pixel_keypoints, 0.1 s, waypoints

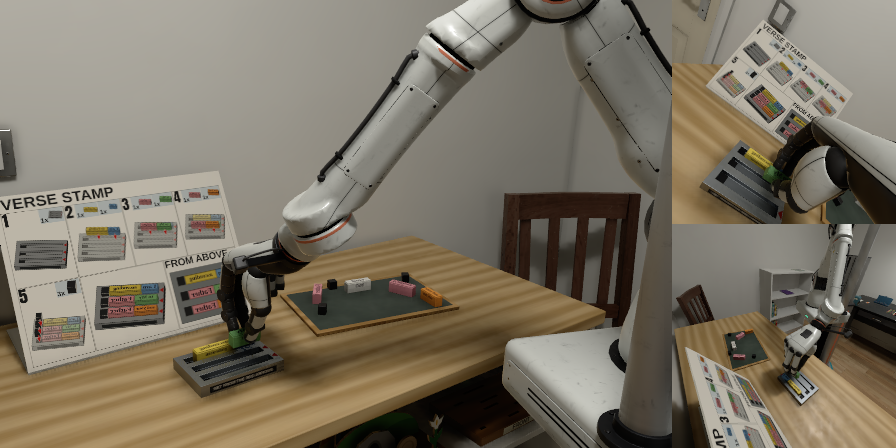R -151 171 1059, -13 89 43, -59 -42 69, 13, tips 21 50 176, 34 84 178, 9 84 177, -14 61 79, -31 60 72. Camera 548, 2 -96 -29

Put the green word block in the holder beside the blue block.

R421581496413671510407661500t502516495i499492497m499493497r500499500l501499501
